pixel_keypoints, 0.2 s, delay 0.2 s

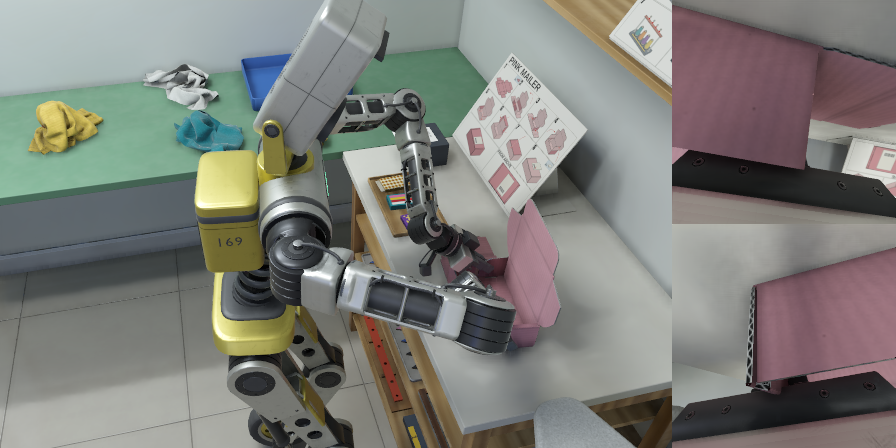R 372 252 1393, 57 59 58, -10 -65 75, 10. L 357 100 1538, 77 43 47, -10 -65 75, 2. Base. Camera 1121, 0 -75 -66

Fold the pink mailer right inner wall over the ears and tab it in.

R648633501674681503671669499 L615531501648559499650566503 B500500500
